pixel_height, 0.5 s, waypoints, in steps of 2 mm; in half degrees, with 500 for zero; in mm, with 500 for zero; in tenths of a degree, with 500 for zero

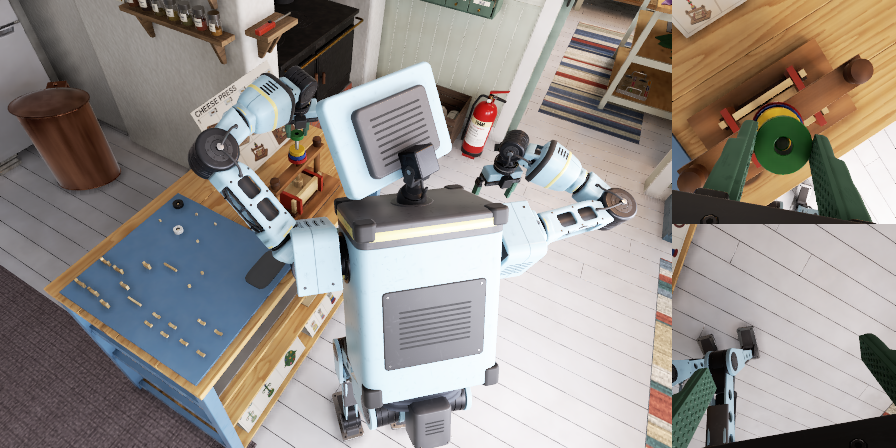R 546 954 954, 0 100 1, 98 -1 21, 110. L -85 788 1034, -8 95 30, 97 0 25, 40. Base. Camera 1892, 3 76 65, 100 -4 0

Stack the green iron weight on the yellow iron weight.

R490195469 L296143530500500500491 B500500500
